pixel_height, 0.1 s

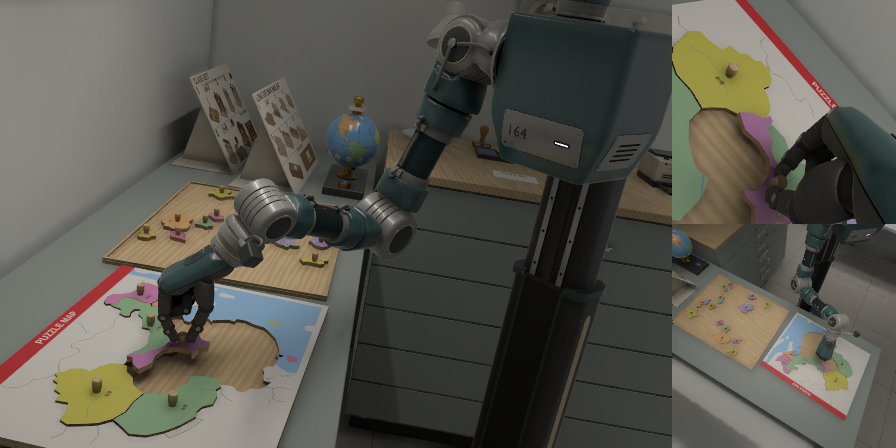R -153 509 865, 2 100 0, -99 2 -12, 1, tips 15 36 125, 16 59 125, 6 44 64, -10 41 58, -22 41 53. Base. Camera 564, 5 33 94, 99 -14 0

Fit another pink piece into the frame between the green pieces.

R182335051500500500499t501507498i501493498m500500501r500499500l501500500 B500500500
